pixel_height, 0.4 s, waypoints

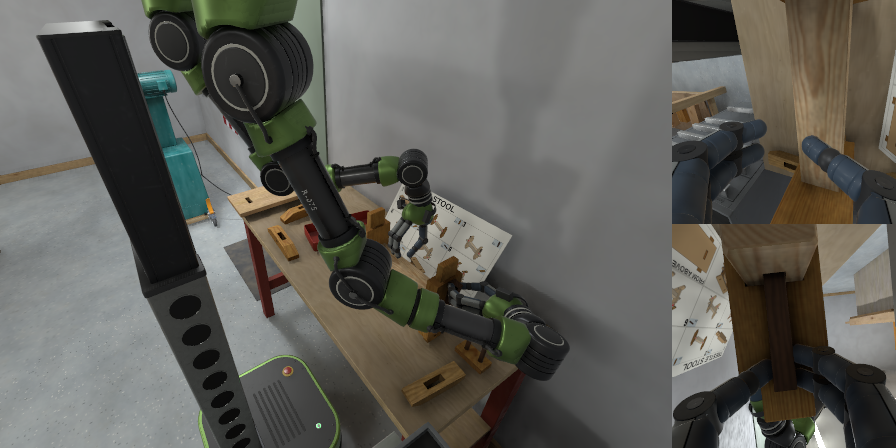R 280 607 583, -57 27 77, -81 -3 -59, 11, tips 0 -15 145, 12 14 147, -12 13 147. L 173 602 721, -31 90 -31, 86 40 32, 30, tips 0 24 145, 12 -23 146, -12 -24 147. Base. Camera 833, -1 57 82, 100 2 0

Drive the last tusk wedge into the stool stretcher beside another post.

R456290219500500500489t500525488i500477489m500478489 L403251231500500500501t500500500i500500500m500500500 B500500500
